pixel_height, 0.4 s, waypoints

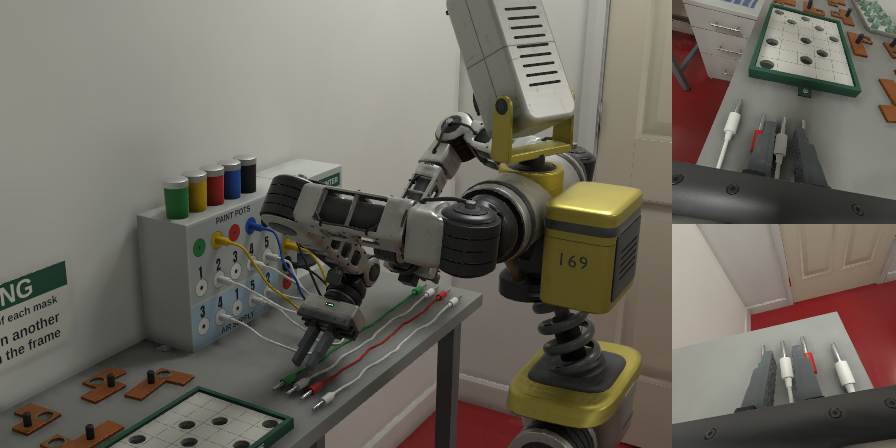R 201 706 1810, 44 58 69, 84 0 -54, 19. L -57 705 1406, -48 57 -67, -81 0 58, 19. Base. Camera 756, 0 31 95, 100 0 0

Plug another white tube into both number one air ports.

R427290015500498499500 L303377016500497500500
